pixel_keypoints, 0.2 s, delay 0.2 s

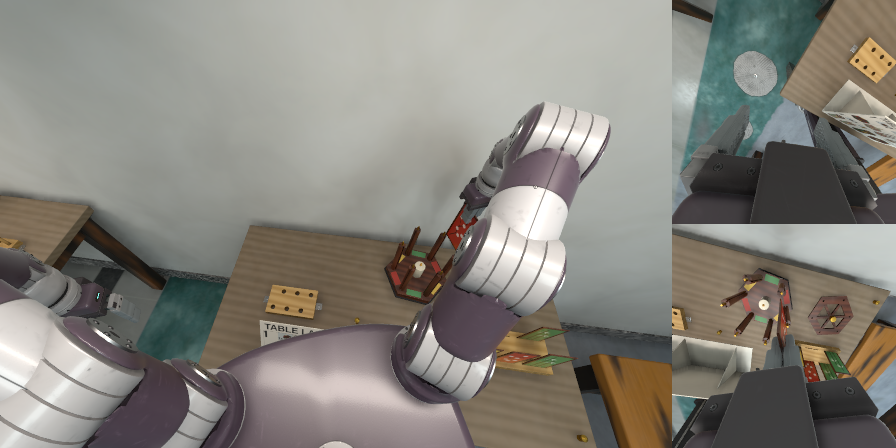R 369 -20 793, 0 56 83, 97 -21 14, 6. L -480 202 604, 1 57 82, 98 -17 11, 94. Base. Camera 1019, 0 -56 -83

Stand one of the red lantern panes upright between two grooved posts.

R648449518627492517632490515 L229611500 B500500500
